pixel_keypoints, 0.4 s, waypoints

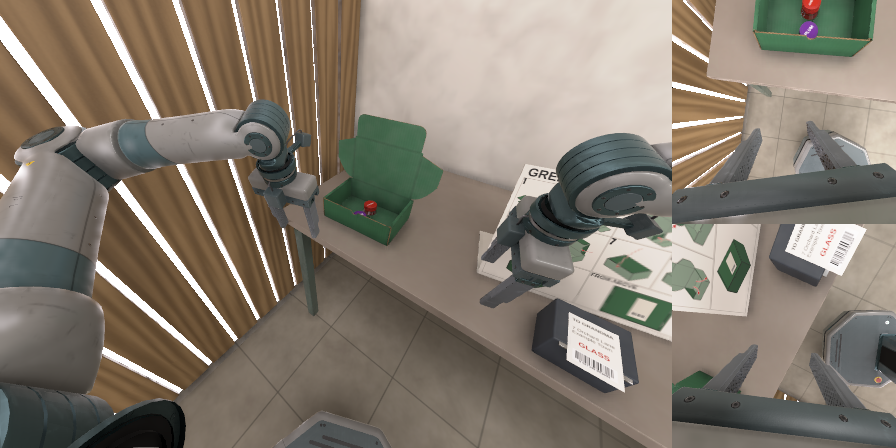R 305 107 448, 4 61 79, -38 74 -55, 90. L -92 7 562, 8 59 80, 92 26 -29, 78. Base. Head 13 42. Camera 528, 0 -74 -67

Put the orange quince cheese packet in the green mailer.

R688531500 L450452501 B496477501 E503497
